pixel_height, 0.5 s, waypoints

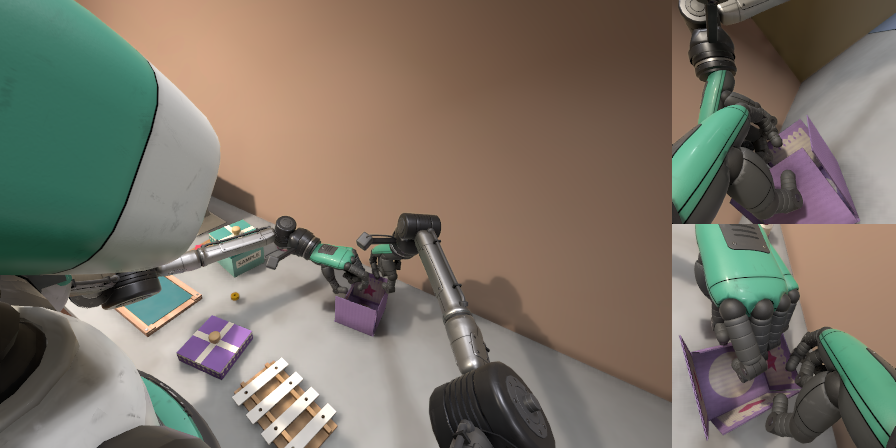R 138 534 565, 4 98 -17, -28 17 94, 17, tips 17 25 106, 17 69 108, 6 44 74, -10 41 66, -21 39 60. L 75 542 545, 53 81 -24, -74 59 33, 17, tips 17 -24 107, 17 -69 108, 6 -43 74, -10 -40 66, -21 -39 60. Base. Camera 628, 3 54 84, 100 -6 0

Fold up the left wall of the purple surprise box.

R380286086498500500503t500500500i499504503m500500501r500500500l501500499 L364308046493500484499t500500500i500500500m500500500r500500500l500500500 B500500500
